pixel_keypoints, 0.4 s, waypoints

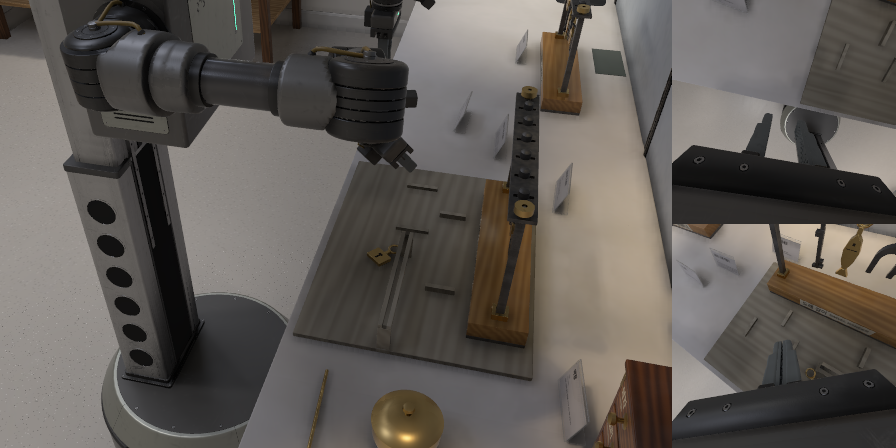R 136 -114 1278, 56 40 72, 47 56 -68, 1. L 106 -362 1487, 0 77 64, -24 62 -75, 33. Base. Camera 1647, 1 -77 -64

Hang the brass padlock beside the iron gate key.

R542389494542446505565473480 L550175500545262500549246500 B500500500
